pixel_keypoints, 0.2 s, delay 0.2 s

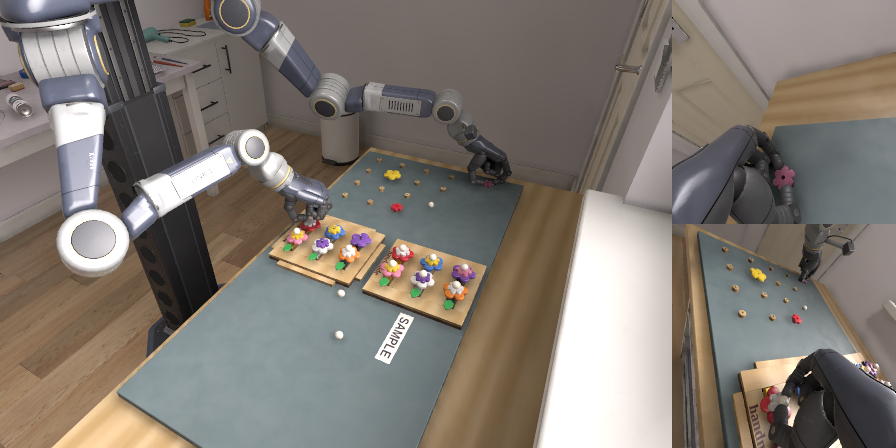R -55 -5 956, 3 80 60, 96 -19 21, 3, tips 19 33 107, 18 58 108, 7 45 63, -10 43 56, -22 42 50. L 392 -98 1121, 5 89 45, -100 6 -1, 11, tips 18 -29 106, 18 -64 108, 6 -45 63, -10 -42 56, -22 -42 51. Base. Camera 614, -3 -80 -60

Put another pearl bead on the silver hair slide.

R470421494468494494481490495t499494501i500506499m500500501r500500500l500500500 L652364481643433482651433481t500498498i501506498m500501500r500500500l501501501 B500500500
